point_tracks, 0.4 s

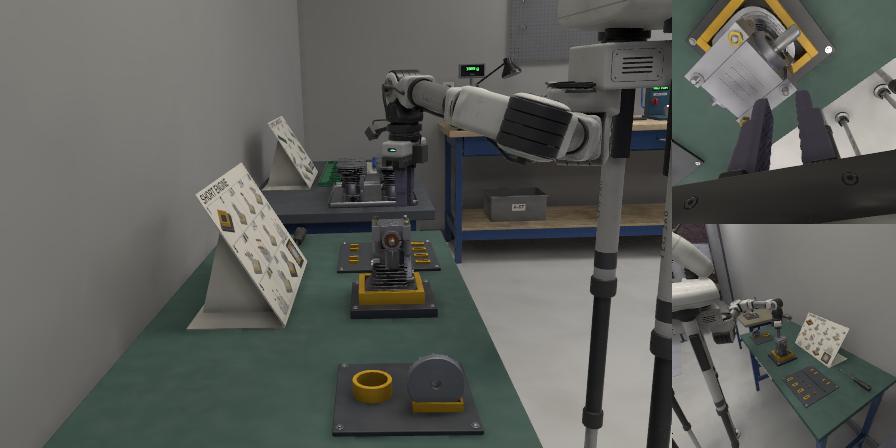R 140 -50 1270, 3 97 23, 52 -21 83, 20. Base. Camera 1290, -4 -97 -23
0: (403.4, 139.1, 1.242)
1: (399.4, 200.0, 1.253)
2: (407.8, 196.5, 1.287)
base: (0.000, 0.000, 0.000)

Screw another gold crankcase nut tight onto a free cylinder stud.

0: (400.9, 150.6, 1.343)
1: (401.4, 207.0, 1.352)
2: (401.4, 203.1, 1.391)
